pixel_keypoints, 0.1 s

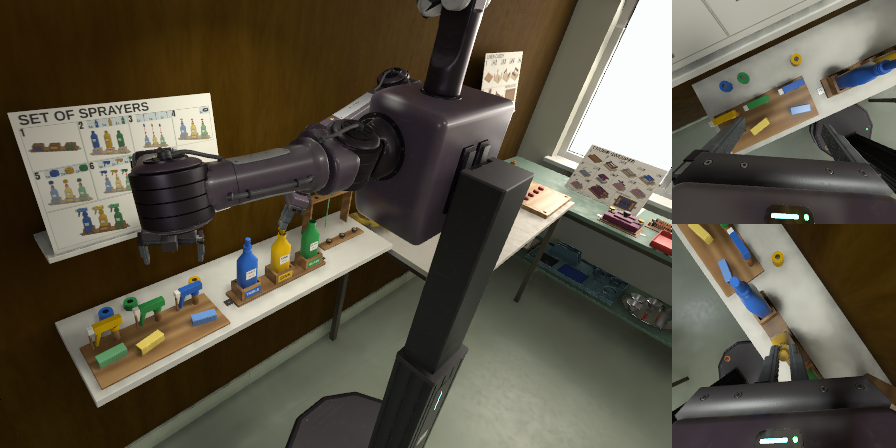R -161 -2 1226, -44 80 41, -25 -54 80, 13. L -391 80 981, -19 66 72, 96 -3 28, 110. Base. Camera 1691, 13 -84 -53

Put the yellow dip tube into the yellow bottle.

R462450501447502506446496497 L333499500 B500500500
